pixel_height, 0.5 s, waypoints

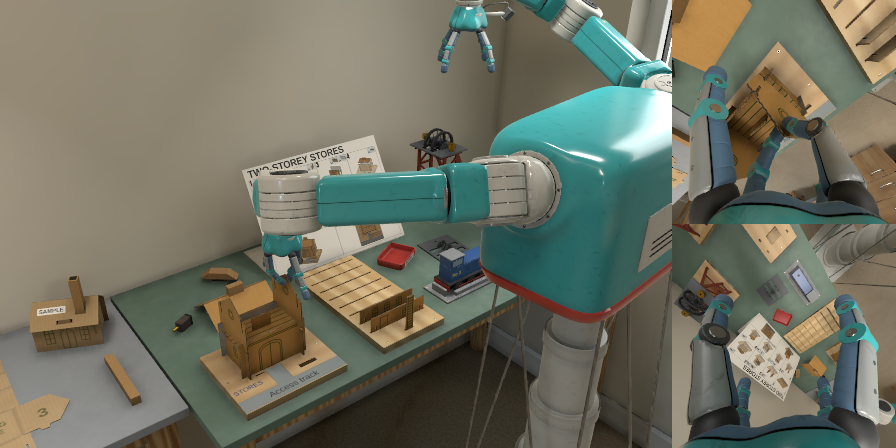R 288 393 1509, 0 100 0, -75 0 -66, 126, tips 0 -73 123, 72 0 123, 0 72 123, -72 0 123. L -125 749 1161, 0 100 1, 81 -1 58, 0, tips 0 7 123, 78 0 121, 0 -5 123, -81 0 120. Base. Camera 931, -1 47 88, 100 2 0

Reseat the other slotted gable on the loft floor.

R464061539m500500500r500500500 L284280177500500501500t500490494i499500501m500513493r497500498 B500500500
